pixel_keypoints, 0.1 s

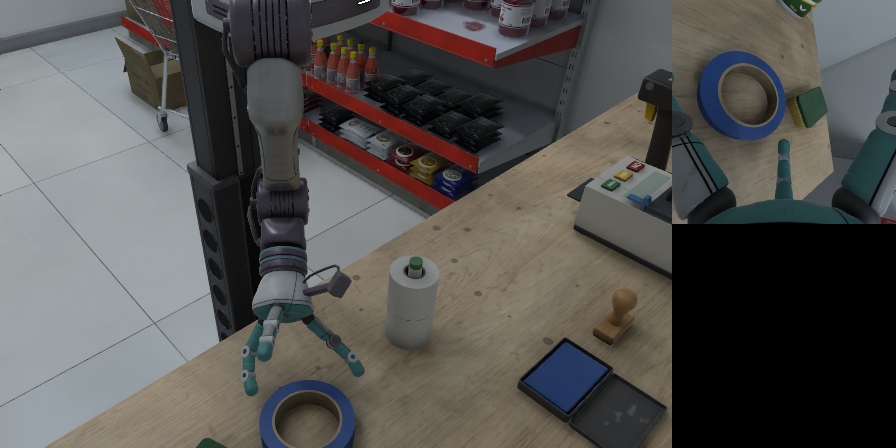R -60 180 679, 4 92 -40, -92 -12 -37, 119, tips 0 -94 106, 81 47 107, -44 25 123. Camera 627, 0 -79 -61

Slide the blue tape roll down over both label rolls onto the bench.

R448621501503771497389768497t500500500i500500500m500500500
